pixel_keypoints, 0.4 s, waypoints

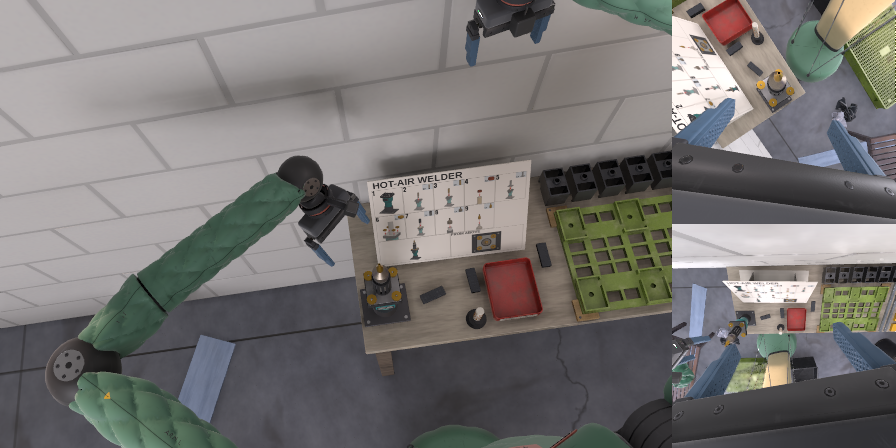R 292 -309 1012, 11 37 92, 94 -34 2, 110. L 22 33 1244, 43 57 70, -63 75 -22, 110. Camera 1621, -11 -37 -92

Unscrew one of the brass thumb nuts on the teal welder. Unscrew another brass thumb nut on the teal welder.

R655206533593282509660287534 L484472500
